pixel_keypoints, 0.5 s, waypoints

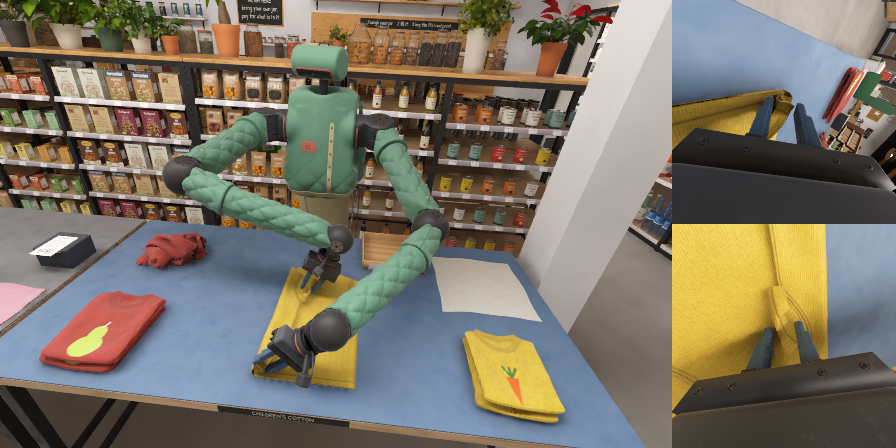R -86 203 1018, -45 76 47, -89 -44 -15, 30. L -174 339 767, -78 52 36, -62 -71 -33, 30. Base. Camera 711, 5 -87 -49

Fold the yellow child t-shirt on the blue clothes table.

R489552499478596499465587499 L465678499420697499435714499 B500500500
